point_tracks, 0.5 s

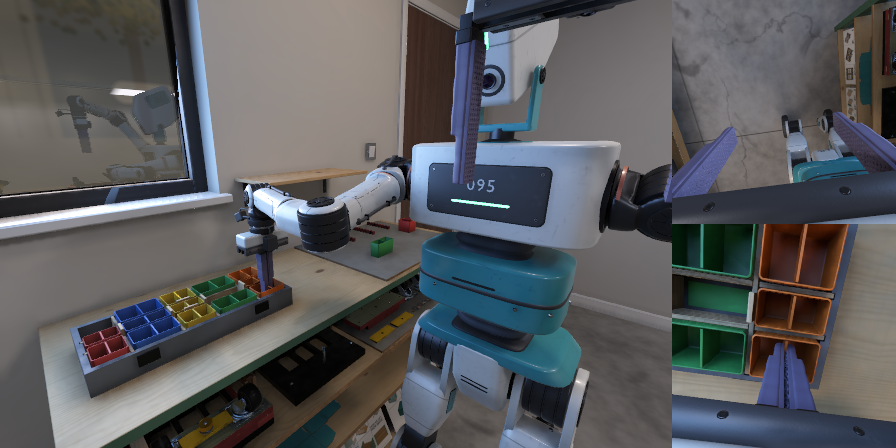R -190 177 853, 1 96 26, 70 -20 69, 2. L 171 -39 246, 2 97 26, -71 -17 68, 128. Base. Camera 443, -2 -97 -26
0: (262.6, 246.4, 0.821)
1: (262.5, 289.0, 0.845)
2: (269.3, 286.3, 0.860)
10: (578.6, 0.1, 0.215)
11: (458.8, 169.4, 0.297)
12: (689.4, 181.9, 0.196)
base: (0.000, 0.000, 0.000)

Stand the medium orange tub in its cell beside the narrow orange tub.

0: (262.7, 246.7, 0.821)
1: (260.8, 290.0, 0.842)
2: (271.0, 285.9, 0.864)
10: (578.4, 0.2, 0.215)
11: (458.8, 169.5, 0.297)
12: (689.3, 182.0, 0.196)
